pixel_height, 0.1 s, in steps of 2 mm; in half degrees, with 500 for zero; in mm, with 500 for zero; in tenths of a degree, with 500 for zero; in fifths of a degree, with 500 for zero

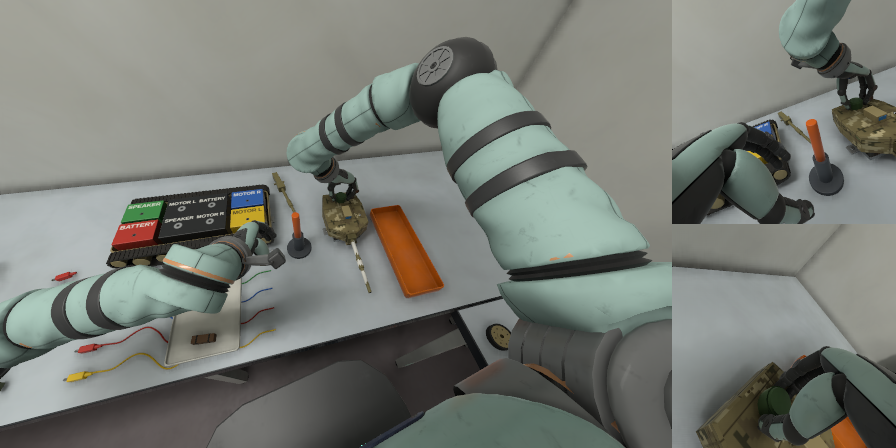R 45 460 459, 1 100 0, 94 -1 34, 26, tips 13 19 104, 18 57 105, 3 56 105. L -101 396 242, 40 89 23, 39 7 -92, 46, tips 12 -10 104, 18 -69 105, 3 -69 105. Base. Head -22 43. Camera 1322, 5 79 61, 100 -6 0

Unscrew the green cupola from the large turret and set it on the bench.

R340196432500481500485t501509498i500492498m500497499 L273246463500500500499t500500500i500500500m500500500 B500500500
